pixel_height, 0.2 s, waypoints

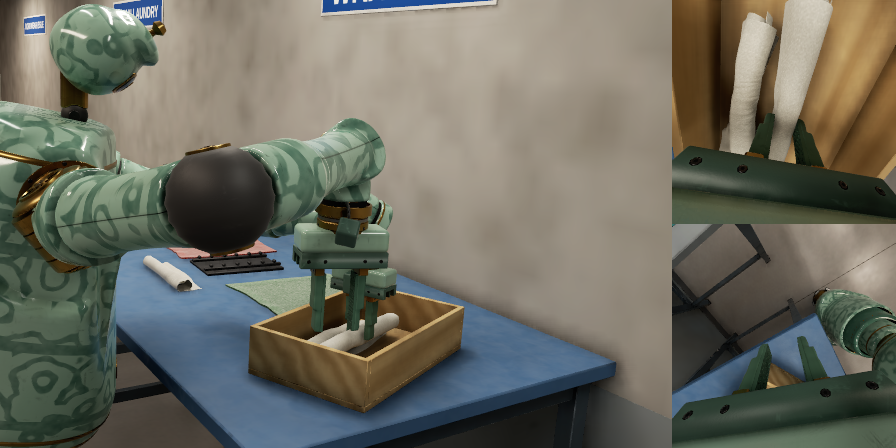R 18 297 872, -1 100 0, -96 0 -28, 36. L 72 442 1246, 1 100 -1, 83 -1 -55, 26. Base. Camera 496, 1 20 98, 100 -6 0

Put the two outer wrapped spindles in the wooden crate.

R334319198 L357332047500500500474
